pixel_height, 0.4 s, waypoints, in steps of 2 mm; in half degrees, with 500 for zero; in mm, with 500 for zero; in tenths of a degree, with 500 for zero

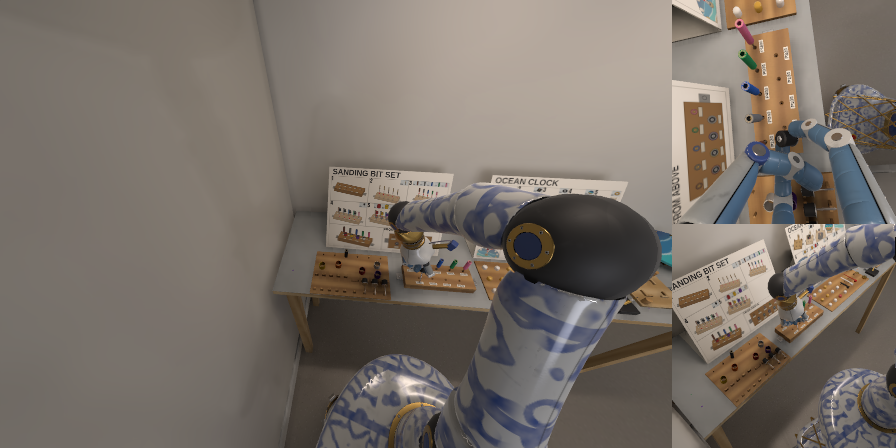R 271 593 380, 44 90 2, -61 32 -72, 24, tips 0 29 103, 14 6 146, -15 7 147. Base. Camera 1541, 0 72 69, 100 0 0

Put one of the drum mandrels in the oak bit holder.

R455266478540521475485t500500499i488498495m511499495 B500500500
